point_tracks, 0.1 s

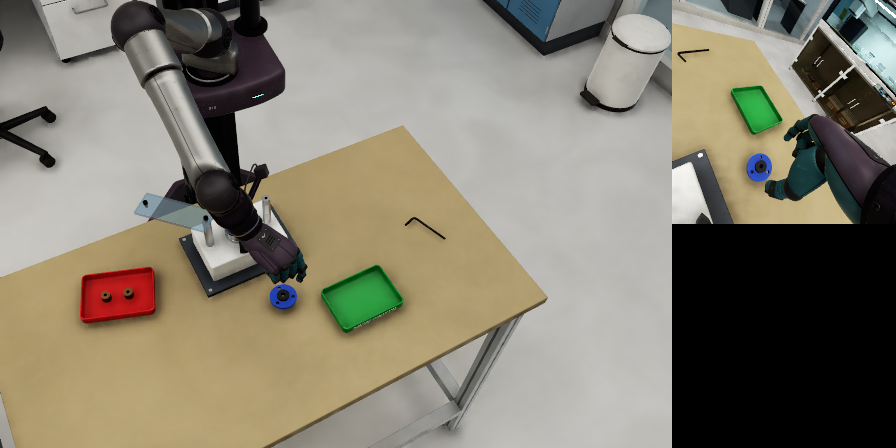R -110 90 1336, -3 55 84, 88 40 -23, 46, tips 15 5 124, 15 88 125, 6 44 74, -10 40 66, -21 39 59. Base. Camera 1255, 5 -60 -80
0: (278.0, 236.1, 1.236)
1: (266.5, 261.1, 1.344)
2: (294.8, 274.7, 1.328)
3: (0.015, 0.005, 0.124)
4: (0.015, 0.088, 0.125)
5: (0.006, 0.044, 0.074)
6: (-0.010, 0.040, 0.066)
7: (-0.021, 0.039, 0.059)
base: (0.000, 0.000, 0.000)

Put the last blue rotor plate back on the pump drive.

0: (278.5, 250.5, 1.270)
1: (267.4, 273.6, 1.378)
2: (295.3, 286.6, 1.363)
6: (-0.010, 0.040, 0.065)
7: (-0.021, 0.039, 0.060)
